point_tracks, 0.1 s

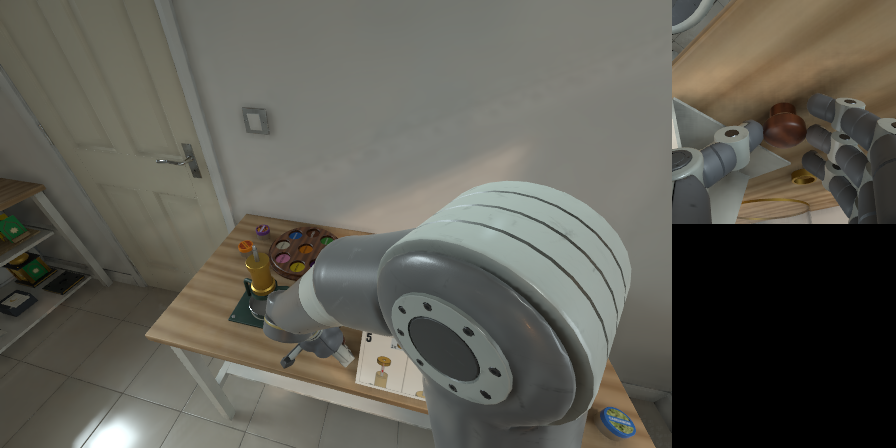R -1 302 716, 29 51 81, -61 -56 57, 38, tips 0 -31 175, 30 29 178, 0 31 178, -30 30 178. Base. Camera 722, 0 -78 -62
0: (319.1, 330.3, 0.619)
1: (341.7, 348.2, 0.700)
2: (328.1, 330.4, 0.733)
3: (0.000, -0.031, 0.175)
4: (0.030, 0.029, 0.178)
5: (0.000, 0.031, 0.178)
6: (-0.030, 0.030, 0.178)
base: (0.000, 0.000, 0.000)

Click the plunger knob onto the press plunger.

0: (319.2, 330.3, 0.619)
1: (339.8, 345.6, 0.704)
2: (329.9, 332.7, 0.728)
3: (0.000, -0.022, 0.173)
4: (0.030, 0.025, 0.177)
5: (0.000, 0.023, 0.176)
6: (-0.030, 0.026, 0.176)
